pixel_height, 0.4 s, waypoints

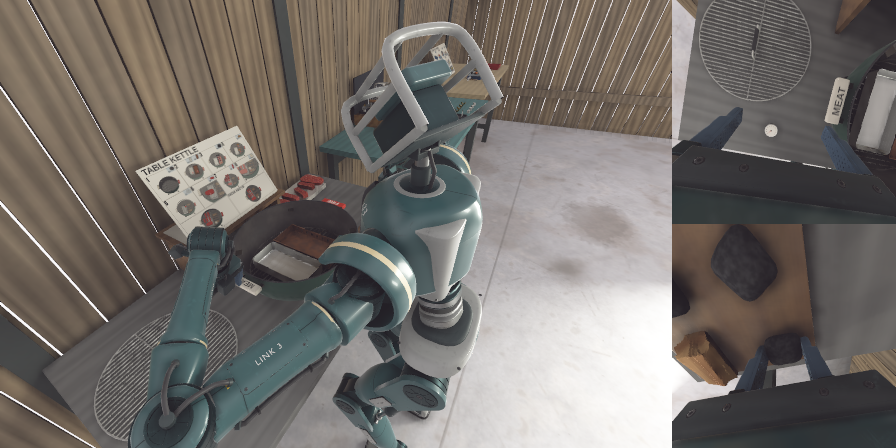R 221 824 1281, 9 99 14, -86 0 51, 45. L -319 556 459, -26 95 16, 53 0 85, 110. Base. Camera 856, -4 61 79, 100 7 0

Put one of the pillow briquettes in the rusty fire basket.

R389189071500500500490 B500500500
